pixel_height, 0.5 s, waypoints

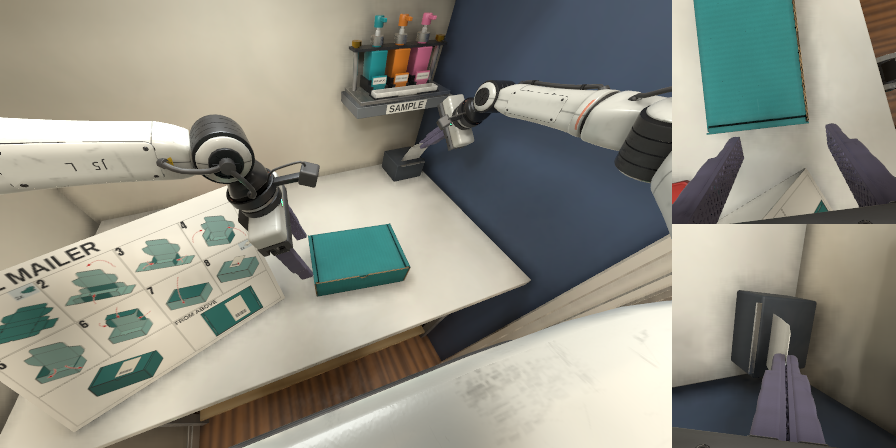R 293 382 689, -20 76 61, -24 -64 72, 0. L -69 387 261, 24 97 10, 21 5 -98, 84. Base. Head -17 49. Camera 550, 0 75 66, 100 0 0

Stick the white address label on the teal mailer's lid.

R424140185500500500500 L301250170500500500460 B500500500 E500500
